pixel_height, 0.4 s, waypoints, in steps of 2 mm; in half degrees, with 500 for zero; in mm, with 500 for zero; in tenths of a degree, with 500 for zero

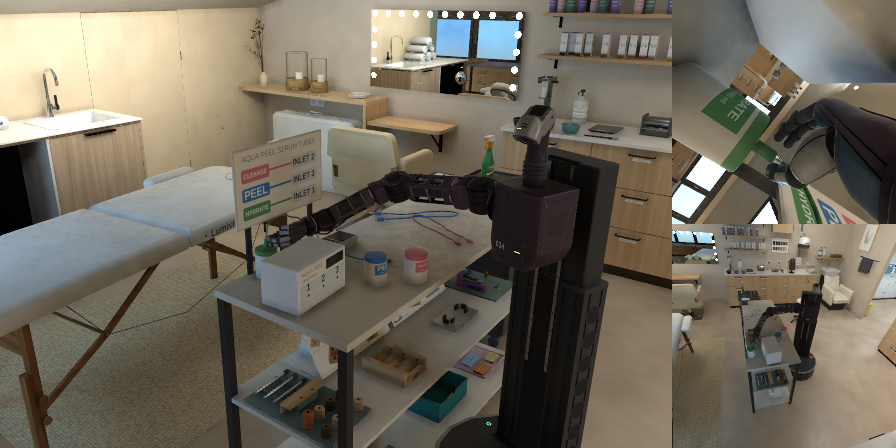R -208 728 1790, -100 9 -3, 3 -3 -100, 26, tips 11 21 104, 20 59 106, 5 59 105, -8 34 51, -18 33 46. Base. Camera 1713, 0 35 94, 100 0 0

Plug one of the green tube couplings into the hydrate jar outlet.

R281224516500500500499t501500500i500500500m500500500r500501504l500501503 B500500500
